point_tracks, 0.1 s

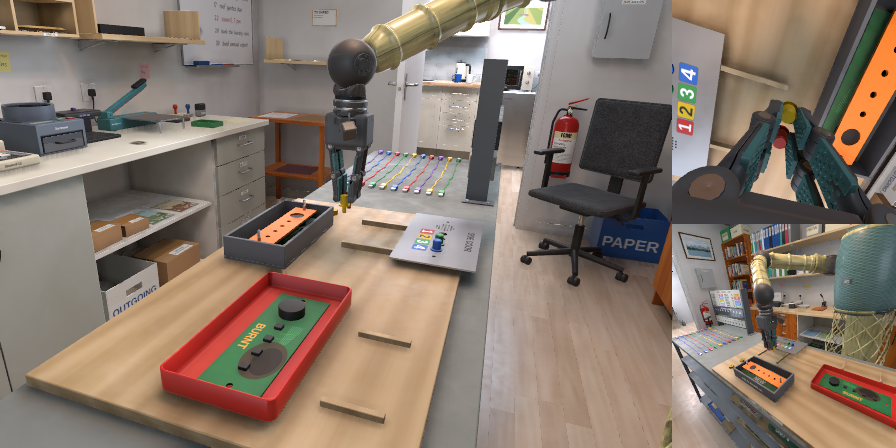R 22 -64 895, -2 94 33, -94 -13 31, 15. Camera 367, 3 -94 -34
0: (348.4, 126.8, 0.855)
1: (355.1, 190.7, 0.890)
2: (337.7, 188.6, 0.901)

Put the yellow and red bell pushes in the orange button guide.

0: (320.7, 126.1, 0.853)
1: (327.2, 190.0, 0.889)
2: (311.5, 188.0, 0.899)
